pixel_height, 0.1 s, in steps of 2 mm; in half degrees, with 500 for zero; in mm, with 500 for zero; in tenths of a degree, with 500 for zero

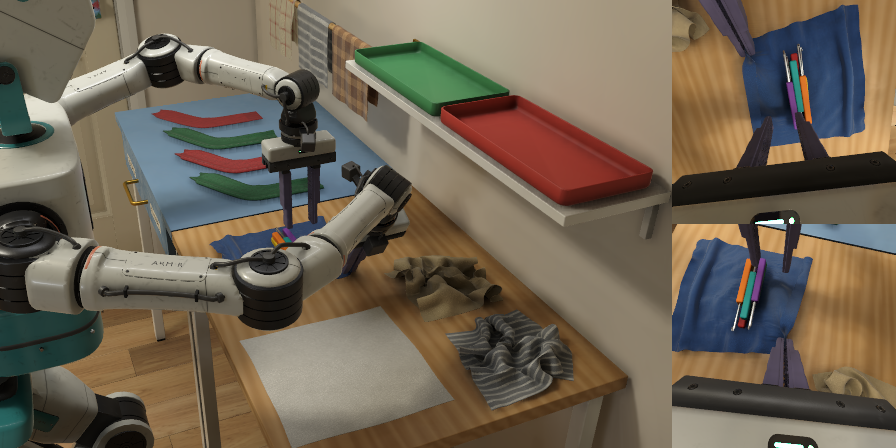R 26 756 1166, -21 85 49, 91 -1 42, 3. L -66 717 1268, 0 100 0, -92 0 -38, 39. Base. Camera 1554, 0 50 87, 100 0 0

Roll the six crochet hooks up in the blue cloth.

R348264399500500500501 L307210419500502500497 B500500500
